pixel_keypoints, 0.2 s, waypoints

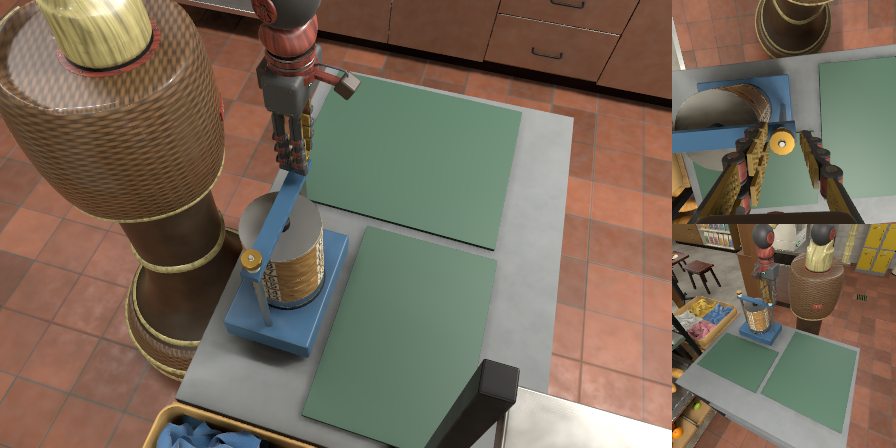R -57 -115 856, 0 54 84, 36 -79 50, 38. Base. Camera 959, 0 -54 -84

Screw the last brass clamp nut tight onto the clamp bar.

R458306500461412499465370501 B500500500
